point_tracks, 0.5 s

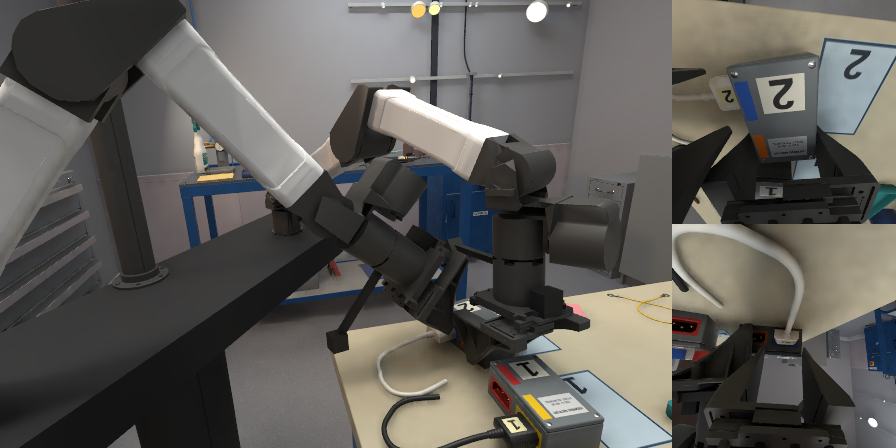R 141 136 530, 75 49 44, -36 -25 90, 50. L 215 172 510, 9 98 18, 93 -14 34, 70. Camera 336, -5 -96 -29
0: (374.0, 282.9, 0.477)
1: (448.6, 330.6, 0.499)
2: (419.4, 306.9, 0.561)
10: (490.2, 264.3, 0.487)
11: (516.0, 339.6, 0.525)
12: (464.5, 356.4, 0.495)

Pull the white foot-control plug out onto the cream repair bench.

0: (375.5, 283.9, 0.479)
1: (449.9, 331.4, 0.500)
2: (420.5, 307.7, 0.563)
10: (489.8, 263.9, 0.488)
11: (509.7, 340.7, 0.523)
12: (470.0, 353.7, 0.499)
